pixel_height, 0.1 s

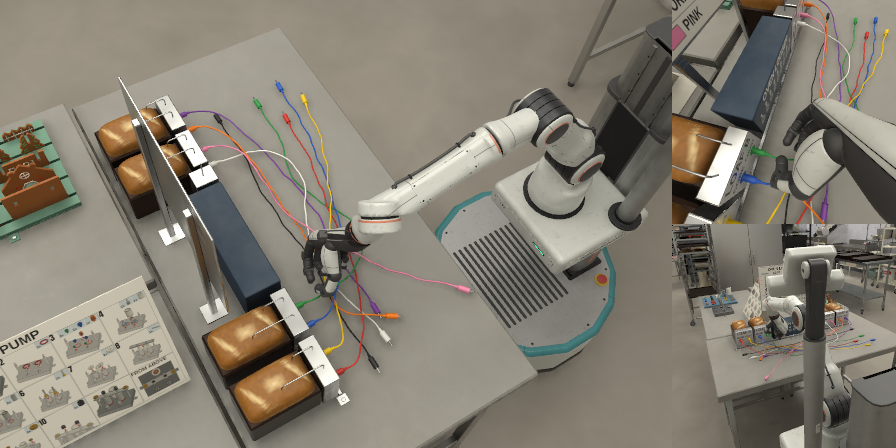R 9 1503 710, -21 80 -56, -42 44 79, 10, tips 24 44 155, 25 89 157, 9 62 105, -14 57 94, -30 55 85. Base. Camera 1583, 3 86 51, 100 -4 0

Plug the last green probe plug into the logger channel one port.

R328276096501500499501t500500500i500500500m500500500l500500500 B500500500
